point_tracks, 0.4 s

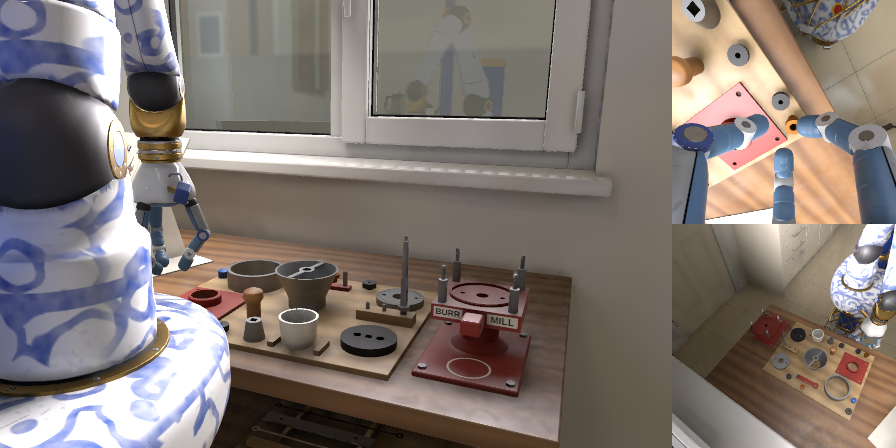R -248 56 814, 0 98 21, -100 1 -6, 28, tips 0 -23 145, 18 11 144, -18 11 145. Camera 352, 0 -97 -23
0: (161.2, 180.2, 0.789)
1: (182.8, 261.3, 0.816)
2: (149.7, 261.7, 0.813)
3: (0.000, -0.023, 0.145)
4: (0.018, 0.011, 0.144)
5: (-0.018, 0.011, 0.145)

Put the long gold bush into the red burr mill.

0: (146.9, 199.6, 0.817)
1: (171.4, 275.9, 0.850)
2: (133.6, 278.9, 0.836)
3: (0.000, -0.025, 0.146)
4: (0.022, 0.013, 0.146)
5: (-0.022, 0.013, 0.146)
